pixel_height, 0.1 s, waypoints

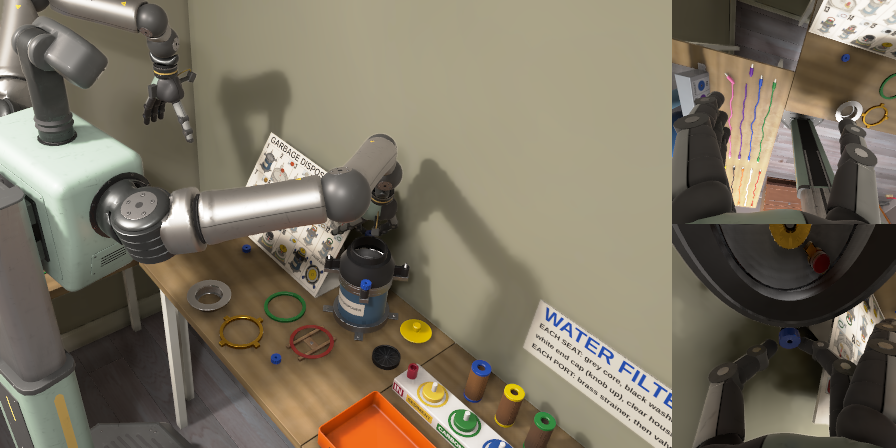R 170 999 1304, 0 95 32, -100 -2 4, 23, tips 0 -17 144, 23 100 132, 0 23 148, -23 103 129. L -379 853 1517, 0 100 -1, 76 0 -65, 126, tips 0 76 145, 23 -74 147, 0 -74 147, -23 -74 147. Base. Camera 1201, 4 60 80, 100 -7 0

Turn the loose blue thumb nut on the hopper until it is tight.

R372228202500500499490t500499500i500503497m500489498r500500500 L170125348501500500500 B500500500
